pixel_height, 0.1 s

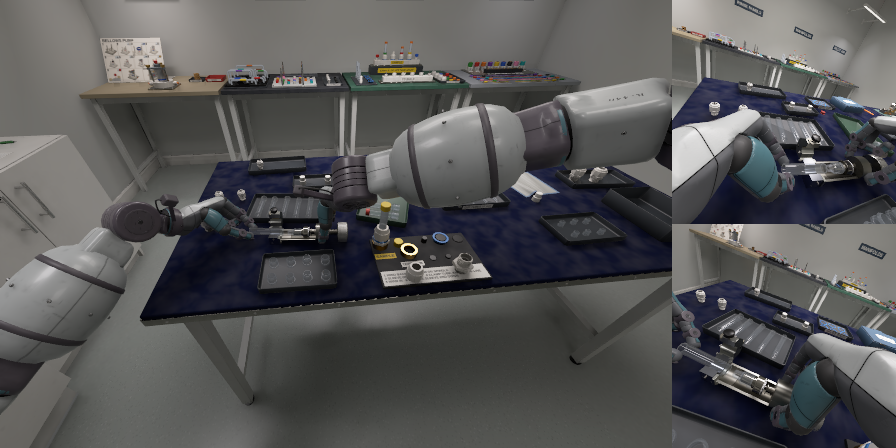R -36 467 530, -21 98 0, -2 0 100, 25, tips 21 25 153, 22 86 155, 9 55 79. L -235 467 525, 75 66 2, 3 -1 -100, 4, tips 22 -40 153, 24 -73 155, 9 -56 78. Base. Head -1 40. Camera 503, 0 65 76, 100 0 0

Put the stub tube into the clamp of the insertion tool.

R322228037500500500485t503533491i505468490m500501499 L249230033500500500496t502488497i502512496m500500500 B500500500 E499500
